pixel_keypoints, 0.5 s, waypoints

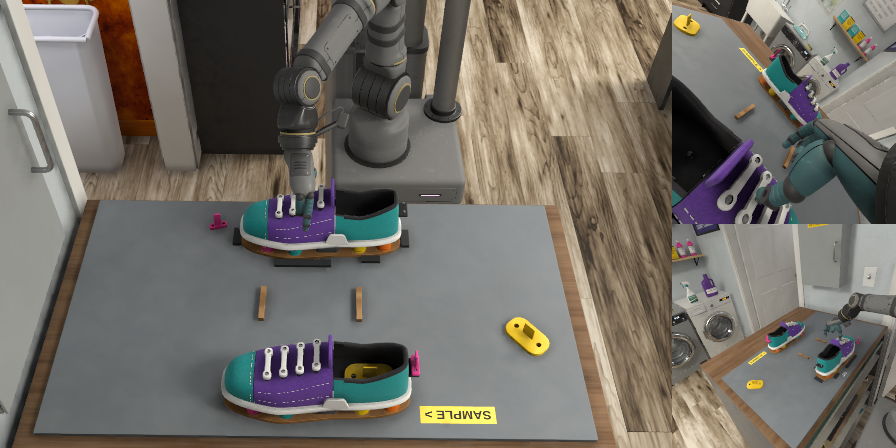R -52 -25 1372, -1 64 77, 0 77 -64, 41, tips 12 3 104, 13 76 105, 5 36 62. Base. Camera 1997, 1 -67 -75

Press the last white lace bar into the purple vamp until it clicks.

R468396496470453494470488495t500501501i500500500m500500500 B500500500
